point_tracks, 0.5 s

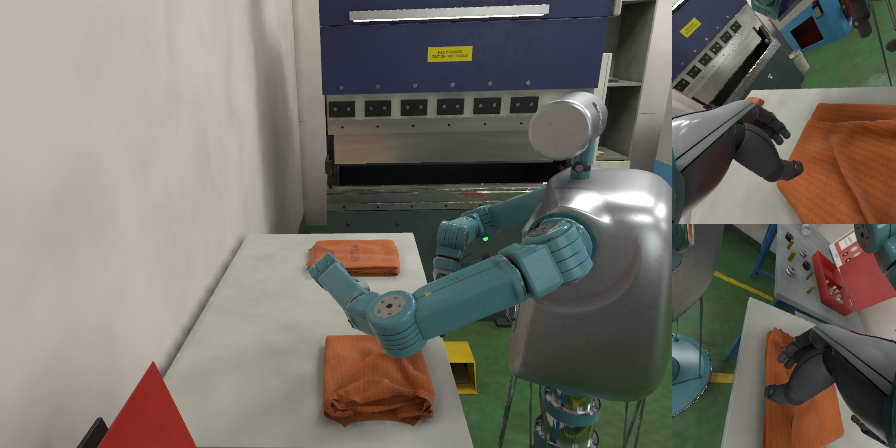R 267 250 1213, 12 87 47, -54 46 -70, 40, tips 15 19 125, 21 74 126, 4 74 125. L 60 242 1278, 8 90 43, -48 41 -77, 40, tips 16 -20 124, 21 -74 125, 4 -74 125. Base. Camera 811, -3 -94 -34
0: (442.1, 284.5, 1.156)
1: (447.8, 316.8, 1.234)
2: (438.4, 331.5, 1.192)
3: (0.015, 0.019, 0.125)
4: (0.021, 0.074, 0.126)
5: (0.004, 0.074, 0.125)
10: (355.1, 276.8, 1.226)
11: (352.9, 322.6, 1.255)
12: (363.1, 309.7, 1.301)
13: (0.016, -0.020, 0.124)
14: (0.021, -0.074, 0.125)
15: (0.004, -0.074, 0.125)
base: (0.000, 0.000, 0.000)

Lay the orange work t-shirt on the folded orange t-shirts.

0: (436.1, 282.4, 1.169)
1: (446.0, 314.8, 1.244)
2: (431.0, 329.7, 1.203)
3: (0.015, 0.016, 0.125)
4: (0.021, 0.078, 0.126)
5: (0.004, 0.078, 0.125)
10: (353.4, 274.7, 1.237)
11: (350.2, 321.4, 1.259)
12: (360.7, 307.4, 1.314)
13: (0.016, -0.016, 0.124)
14: (0.021, -0.078, 0.125)
15: (0.004, -0.078, 0.125)
